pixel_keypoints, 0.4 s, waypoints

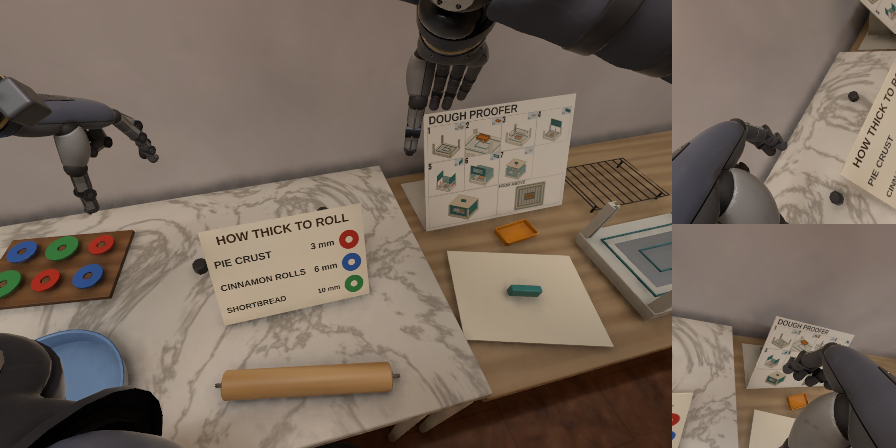R 110 -136 429, 0 64 77, 35 -72 60, 95, tips 15 -8 124, 21 101 125, 4 102 125, -12 102 122, -28 101 104. L -292 -65 444, 0 64 77, -31 73 -61, 94, tips 15 8 124, 23 -99 126, 6 -102 125, -10 -40 66, -21 -39 60. Base. Camera 656, 0 -64 -77

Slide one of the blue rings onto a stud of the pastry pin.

R603299494561452537598411457t501528500i500482501m500486500r500489500l501491504 L197342631233481624271418588t500489500i501509500m500510500r500500500l500500500 B500500500
